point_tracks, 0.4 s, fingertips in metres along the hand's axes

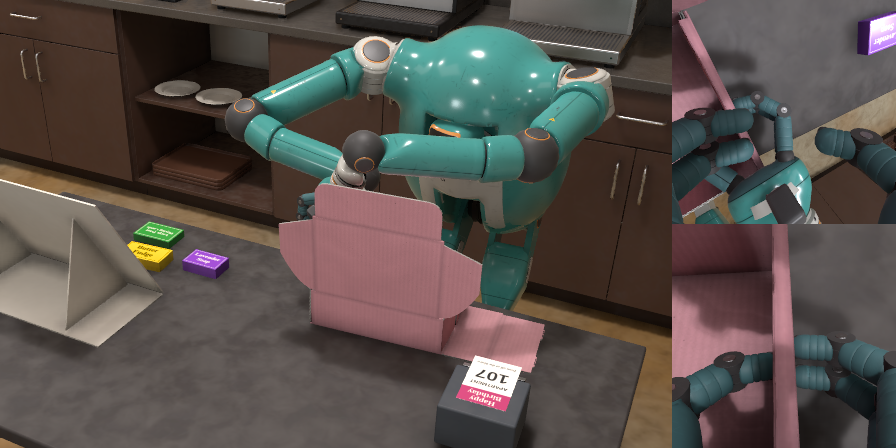R -8 124 1623, -26 93 -24, -93 -18 31, 7, tips 0 -12 127, 12 12 129, -12 12 129. L -36 28 1571, -35 64 68, -67 -68 30, 40, tips 0 29 129, 12 -28 131, -12 -28 131. Base. Camera 910, 1 -88 -48
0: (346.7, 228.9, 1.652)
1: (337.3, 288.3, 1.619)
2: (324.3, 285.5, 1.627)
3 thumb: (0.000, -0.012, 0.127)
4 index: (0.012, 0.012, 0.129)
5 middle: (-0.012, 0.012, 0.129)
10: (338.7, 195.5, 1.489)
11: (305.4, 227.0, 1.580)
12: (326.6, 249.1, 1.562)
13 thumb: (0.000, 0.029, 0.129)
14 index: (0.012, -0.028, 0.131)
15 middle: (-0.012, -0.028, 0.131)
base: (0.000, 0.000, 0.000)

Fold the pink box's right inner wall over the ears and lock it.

0: (346.7, 230.8, 1.653)
1: (335.7, 289.9, 1.621)
2: (326.1, 287.8, 1.627)
3 thumb: (0.000, -0.010, 0.126)
4 index: (0.012, 0.009, 0.129)
5 middle: (-0.012, 0.009, 0.129)
10: (332.9, 208.7, 1.504)
11: (300.1, 238.7, 1.595)
12: (320.8, 260.8, 1.577)
